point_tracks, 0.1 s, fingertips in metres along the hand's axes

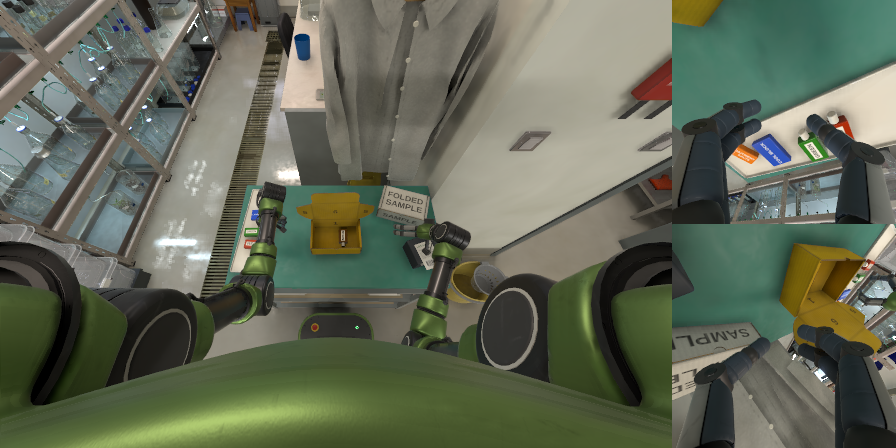R 254 19 883, -65 -7 76, -76 6 -65, 30, tips 0 -24 146, 12 23 147, -12 23 147. L -260 22 965, 0 32 95, -62 74 -25, 50, tips 0 34 145, 12 -33 147, -12 -33 146. Base. Head 0 63. Camera 967, 0 -45 -89
0: (428.9, 230.6, 0.792)
1: (403.1, 227.4, 0.899)
2: (395.8, 228.3, 0.867)
3 thumb: (0.000, -0.024, 0.146)
4 index: (0.012, 0.023, 0.147)
5 middle: (-0.012, 0.023, 0.147)
10: (266.7, 218.5, 0.852)
11: (269.0, 234.1, 0.956)
12: (280.2, 222.0, 0.974)
13 thumb: (0.000, 0.034, 0.145)
14 index: (0.012, -0.033, 0.147)
15 middle: (-0.012, -0.033, 0.146)
base: (0.000, 0.000, 0.000)
head: (0.001, 1.101)

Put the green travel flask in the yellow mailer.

0: (428.9, 230.7, 0.792)
1: (403.1, 227.4, 0.899)
2: (395.8, 228.3, 0.866)
3 thumb: (0.000, -0.024, 0.145)
10: (251.7, 216.9, 0.864)
11: (256.0, 234.2, 0.965)
12: (264.9, 220.7, 0.988)
14 index: (0.012, -0.034, 0.147)
head: (0.002, 1.101)
